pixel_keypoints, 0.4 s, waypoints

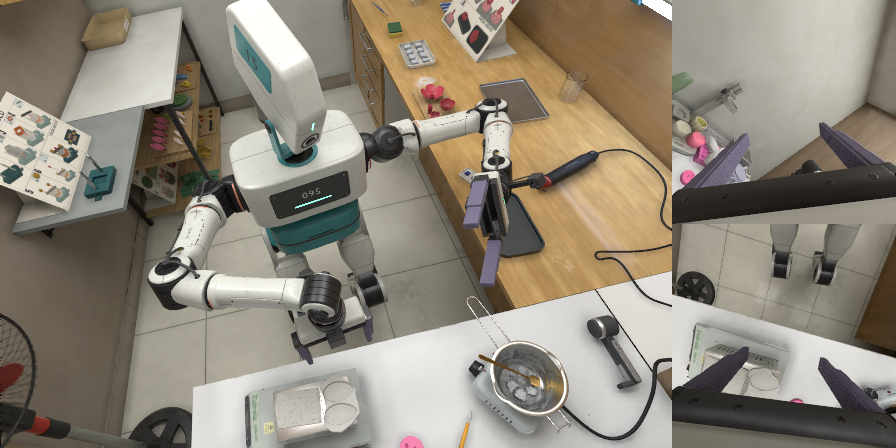R 6 273 834, 12 59 80, 94 -33 10, 128. L 253 50 658, -40 63 -67, -39 -78 -50, 128. Base. Camera 990, -12 -59 -80

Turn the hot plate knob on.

R495651500 L648514485685549449627615495 B500500500
